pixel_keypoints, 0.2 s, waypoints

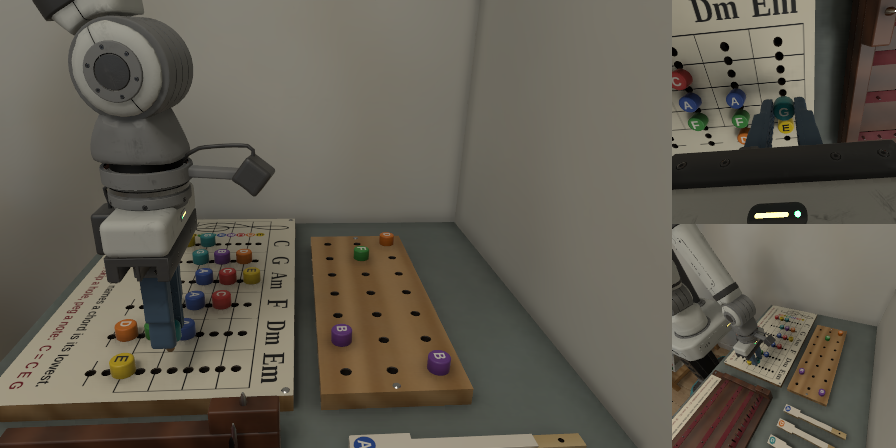R -153 92 448, -2 93 37, 7 37 -93, 21. Camera 305, 2 -93 -37

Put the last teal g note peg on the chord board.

R301489514322656503312686522
